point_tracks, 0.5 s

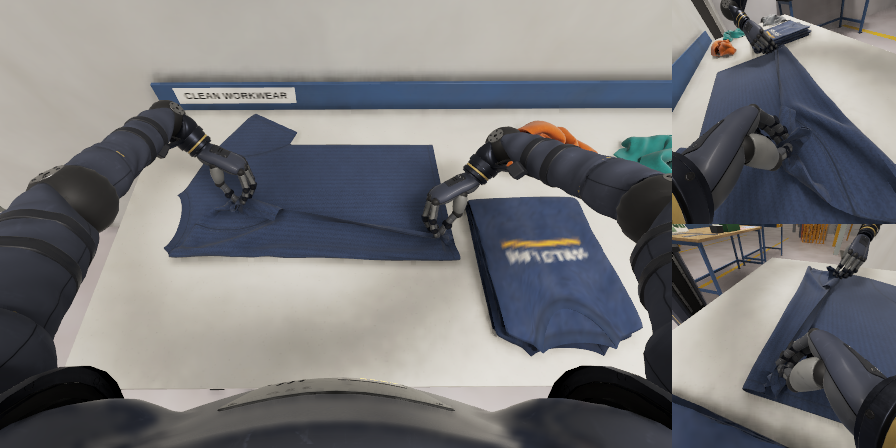R 245 17 714, 0 90 44, -100 0 0, 0, tips 15 49 120, 21 59 125, 4 56 124, -12 52 122, -28 54 109. L -240 -61 753, 4 79 61, -100 3 3, 2, tips 16 -44 122, 21 -60 124, 4 -61 124, -13 -58 121, -28 -59 109. Base. Head 0 60. Camera 1470, 0 -50 -87
0: (449.5, 180.4, 0.662)
1: (445.3, 230.3, 0.714)
2: (436.6, 230.3, 0.714)
3: (0.015, 0.049, 0.120)
4: (0.021, 0.059, 0.125)
5: (0.004, 0.056, 0.124)
6: (-0.012, 0.052, 0.122)
7: (-0.028, 0.054, 0.109)
10: (223.5, 151.9, 0.680)
11: (232.0, 197.9, 0.754)
12: (240.9, 197.6, 0.753)
13: (0.016, -0.044, 0.122)
14: (0.021, -0.060, 0.124)
15: (0.004, -0.061, 0.124)
16: (-0.013, -0.058, 0.121)
17: (-0.028, -0.059, 0.109)
base: (0.000, 0.000, 0.000)
head: (-0.001, 1.051)

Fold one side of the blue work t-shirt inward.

0: (453.4, 185.8, 0.641)
1: (448.8, 236.8, 0.693)
2: (439.9, 236.8, 0.693)
3: (0.021, 0.075, 0.103)
4: (0.020, 0.037, 0.115)
5: (0.005, 0.047, 0.120)
6: (-0.012, 0.053, 0.122)
7: (-0.027, 0.054, 0.109)
10: (218.7, 155.3, 0.653)
11: (228.5, 202.6, 0.727)
12: (236.9, 202.3, 0.726)
13: (0.017, -0.055, 0.116)
14: (0.020, -0.051, 0.121)
15: (0.004, -0.056, 0.123)
16: (-0.013, -0.058, 0.122)
17: (-0.028, -0.060, 0.109)
